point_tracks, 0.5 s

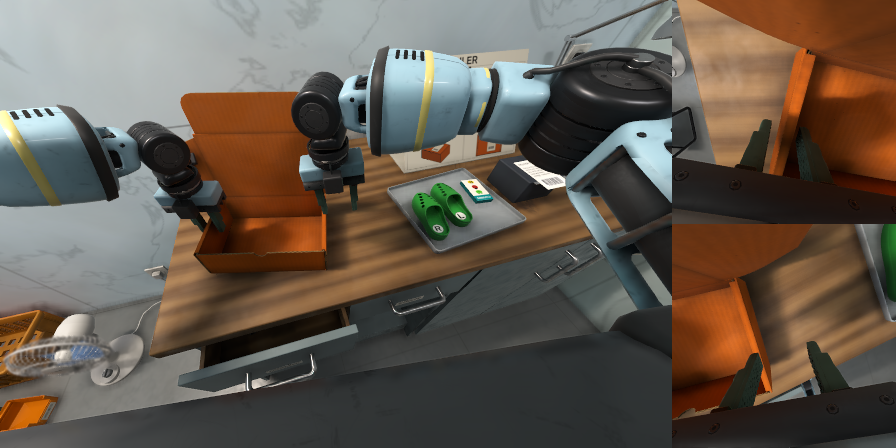R 7 -40 483, 14 62 77, 99 -12 -8, 53. L -296 6 535, 0 64 77, 100 -2 2, 30. Base. Head -8 50. Camera 482, 0 -64 -77
0: (329.5, 157.5, 0.390)
1: (321.5, 206.7, 0.486)
2: (355.1, 202.4, 0.480)
10: (185.5, 187.2, 0.443)
11: (221.9, 225.1, 0.536)
12: (200.7, 225.5, 0.535)
base: (0.000, 0.000, 0.000)
head: (-0.139, 0.872)

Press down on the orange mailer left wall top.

0: (400.8, 150.3, 0.385)
1: (370.7, 199.3, 0.483)
2: (411.7, 193.9, 0.484)
10: (178.6, 172.9, 0.416)
11: (211.7, 216.4, 0.510)
12: (188.0, 214.9, 0.505)
